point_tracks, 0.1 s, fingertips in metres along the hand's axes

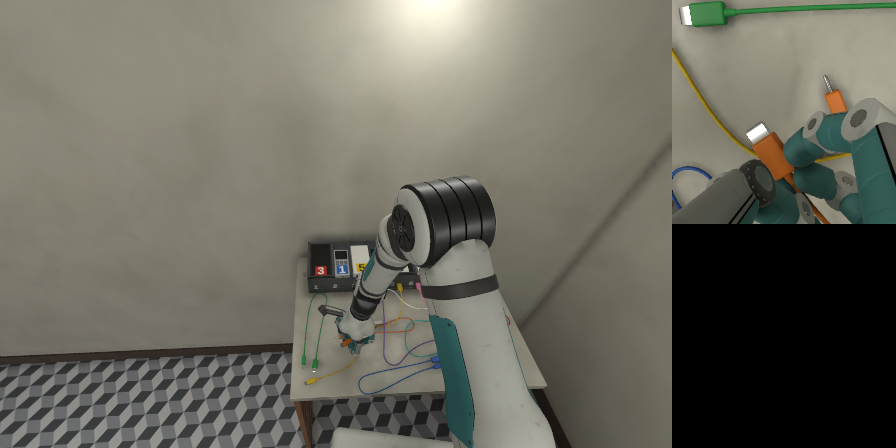R 38 345 904, -18 77 62, 87 -17 46, 21, tips 0 28 99, 14 -5 133, 9 11 131, -9 11 131, -15 -4 133. Base. Camera 922, 0 -73 -69
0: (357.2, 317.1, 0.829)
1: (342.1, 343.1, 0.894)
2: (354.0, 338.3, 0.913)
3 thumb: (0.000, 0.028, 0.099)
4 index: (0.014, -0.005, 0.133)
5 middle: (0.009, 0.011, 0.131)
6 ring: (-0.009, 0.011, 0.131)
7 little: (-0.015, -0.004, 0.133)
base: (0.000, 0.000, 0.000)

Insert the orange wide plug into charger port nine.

0: (350.9, 311.2, 0.795)
1: (337.2, 335.7, 0.867)
2: (345.2, 332.7, 0.879)
4 index: (0.007, -0.003, 0.128)
5 middle: (0.006, 0.009, 0.129)
6 ring: (-0.006, 0.008, 0.128)
7 little: (-0.010, -0.003, 0.129)
